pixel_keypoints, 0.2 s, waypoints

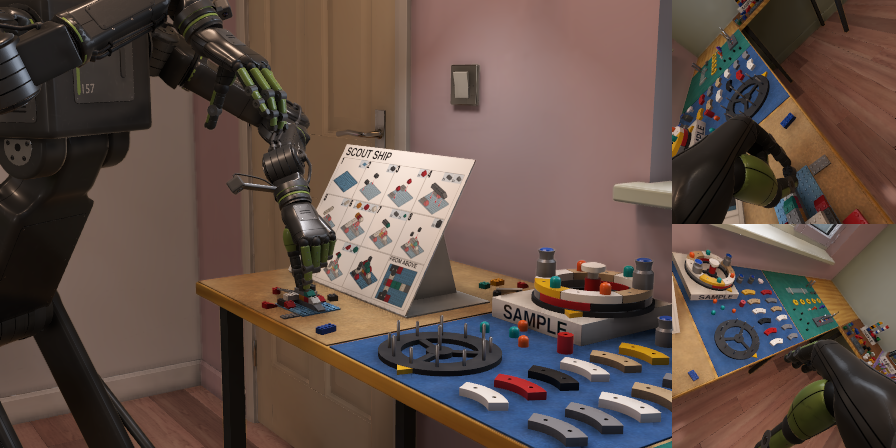R -132 -148 1250, 1 98 18, 91 7 -41, 96, tips 15 -12 123, 21 106 124, 4 106 125, -13 107 122, -28 104 102. L -58 102 1497, 1 98 17, -46 -15 88, 3, tips 15 -34 125, 16 -59 125, 7 -45 63, -10 -42 56, -22 -42 51. Base. Camera 416, -1 -98 -17

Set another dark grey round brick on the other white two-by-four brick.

R407222500375346500444348500 L455481523453577521459581525t502485496i502512496m500499500r499500500l501500500 B500500500
